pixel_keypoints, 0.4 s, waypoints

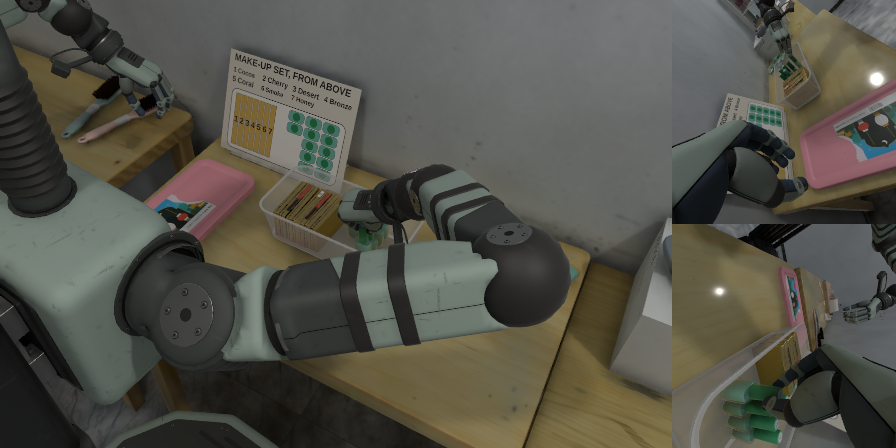R 44 6 986, 14 34 93, -93 -27 24, 4, tips 13 26 104, 13 49 105, 6 38 53, -8 36 47. L -339 -205 1080, 2 70 71, -99 -8 10, 23, tips 12 -22 104, 18 -57 105, 4 -57 106, -11 -57 102. Base. Camera 795, -1 -70 -71

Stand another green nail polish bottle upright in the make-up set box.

R517471517530513516519508514t502513496i503487495m500499501r500500500 L298242500302330500327332500t500501500i500500500r500501500 B500500500
